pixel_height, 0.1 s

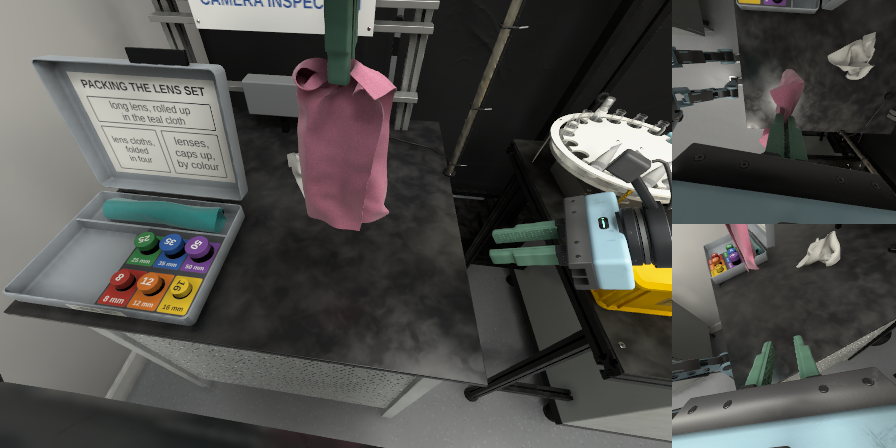R 234 320 228, -71 62 34, 43 0 90, 28. L 5 108 287, 0 100 0, 31 0 95, 3. Base. Head 8 50. Camera 462, 0 77 64, 100 0 0

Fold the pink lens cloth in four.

R501245142 L340066354500500500497 B500500500
